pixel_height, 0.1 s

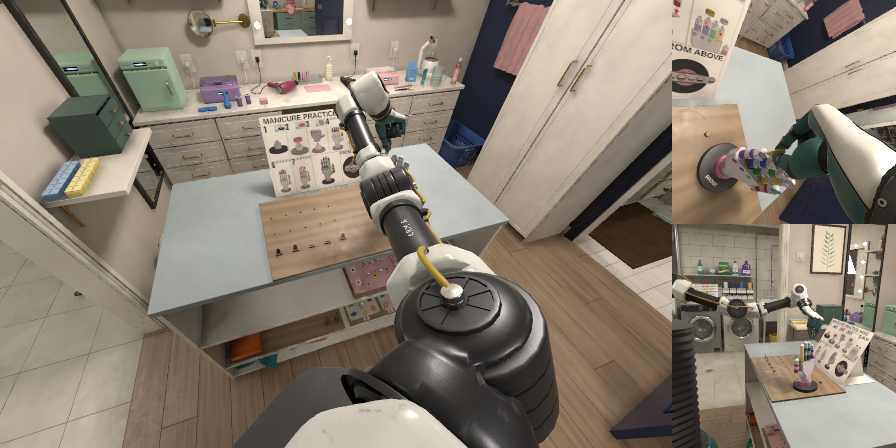R 178 422 741, 25 96 -15, 51 0 86, 0, tips 17 40 124, 17 52 125, 7 45 63, -10 43 56, -22 42 51. Base. Head -48 46. Camera 677, 1 73 68, 100 -1 0

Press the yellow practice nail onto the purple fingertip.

R388144262501498500500t501509497i502488495m500500500r500500500l501499500 E501500
